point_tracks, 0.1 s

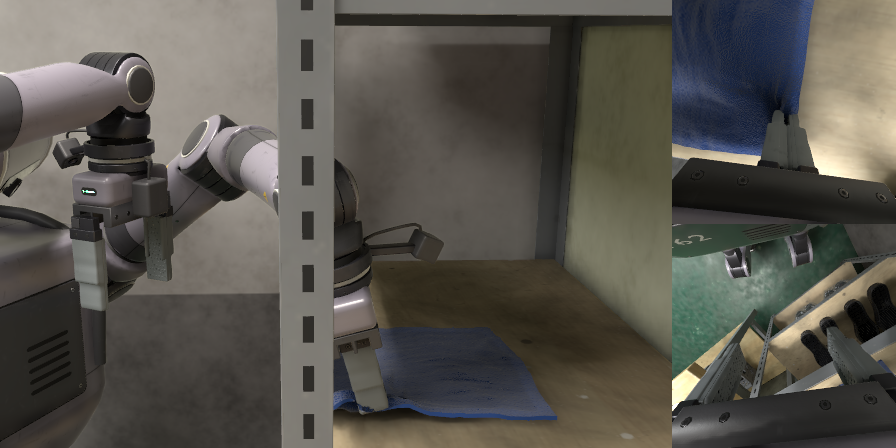R -221 62 810, 0 97 24, 42 -22 88, 94. L 34 166 739, 25 91 33, 5 33 -94, 4. Camera 1317, 0 -97 -24
0: (120.3, 170.1, 0.781)
1: (90.0, 297.7, 0.760)
2: (160.9, 266.9, 0.860)
10: (339.5, 284.9, 0.700)
11: (371.2, 400.8, 0.728)
12: (369.0, 387.7, 0.750)

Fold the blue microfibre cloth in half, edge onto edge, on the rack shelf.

0: (120.3, 170.0, 0.780)
1: (90.1, 297.6, 0.759)
2: (160.9, 266.7, 0.860)
10: (339.6, 281.8, 0.693)
11: (371.4, 398.0, 0.723)
12: (369.5, 386.6, 0.742)
